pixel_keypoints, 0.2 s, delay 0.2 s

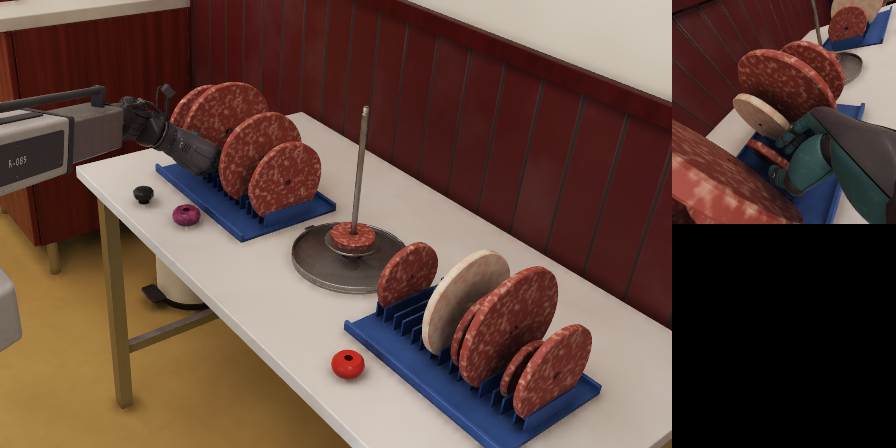R -258 -154 1742, 29 6 96, 81 51 -28, 26, tips 15 27 122, 24 68 123, 6 68 123, -9 32 78, -18 32 70. Base. Camera 886, 7 -85 -52

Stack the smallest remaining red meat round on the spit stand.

R368388512383391512401409511t500500500i500500499m500500500r500499499l500500501 B500500500
